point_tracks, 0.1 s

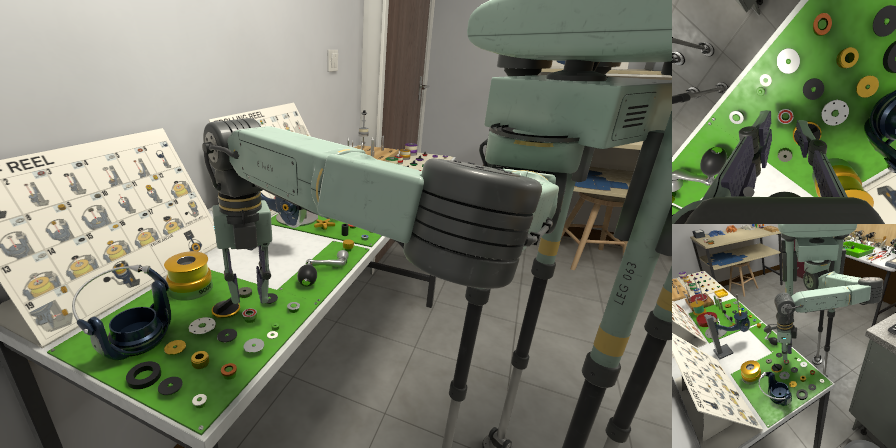R -147 110 662, -1 91 41, -95 12 -29, 32. Base. Camera 431, 1 -91 -41
0: (241.5, 223.1, 0.613)
1: (263.1, 285.6, 0.669)
2: (231.8, 290.8, 0.654)
base: (0.000, 0.000, 0.000)

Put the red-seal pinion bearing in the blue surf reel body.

0: (241.9, 237.9, 0.620)
1: (263.2, 298.6, 0.676)
2: (232.1, 303.9, 0.661)
